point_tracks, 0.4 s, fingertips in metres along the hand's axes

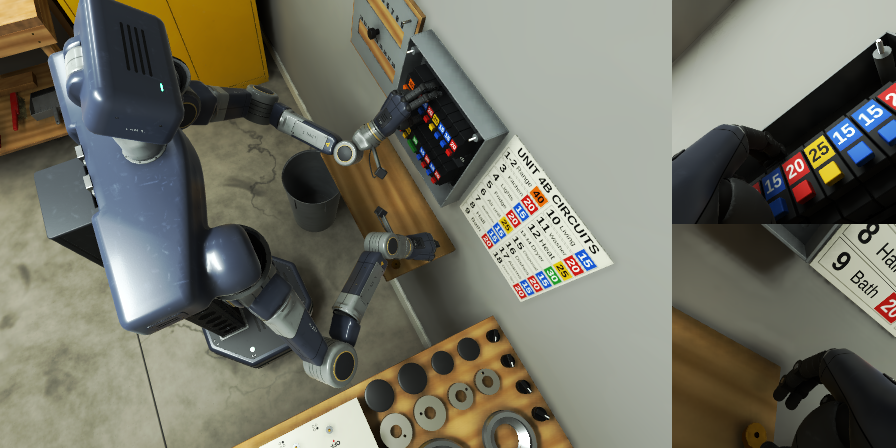R 247 77 1132, 14 34 93, 96 -29 -4, 39, tips 15 20 124, 23 73 126, 6 73 126, -10 40 66, -22 39 59. L 232 -295 919, 91 -38 20, -4 38 92, 68, tips 15 -2 124, 25 -85 126, 7 -85 125, -10 -43 56, -22 -42 51. Base. Camera 1989, 3 -39 -92
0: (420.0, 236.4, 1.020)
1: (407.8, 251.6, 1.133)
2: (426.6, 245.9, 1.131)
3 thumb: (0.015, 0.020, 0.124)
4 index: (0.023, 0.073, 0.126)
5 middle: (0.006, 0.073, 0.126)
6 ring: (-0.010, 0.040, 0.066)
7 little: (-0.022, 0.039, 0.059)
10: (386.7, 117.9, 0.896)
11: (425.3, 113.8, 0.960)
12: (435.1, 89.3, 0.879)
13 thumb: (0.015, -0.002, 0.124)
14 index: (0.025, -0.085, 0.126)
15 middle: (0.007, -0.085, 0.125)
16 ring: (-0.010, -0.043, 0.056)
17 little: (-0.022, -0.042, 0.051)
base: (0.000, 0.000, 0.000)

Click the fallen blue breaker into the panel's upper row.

0: (419.6, 236.4, 1.019)
1: (407.5, 251.6, 1.132)
2: (426.2, 245.9, 1.130)
4 index: (0.023, 0.074, 0.126)
7 little: (-0.021, 0.039, 0.059)
10: (384.9, 118.4, 0.894)
11: (423.4, 114.8, 0.960)
12: (433.6, 89.4, 0.876)
13 thumb: (0.015, 0.001, 0.124)
14 index: (0.025, -0.087, 0.126)
15 middle: (0.007, -0.087, 0.125)
17 little: (-0.022, -0.041, 0.051)
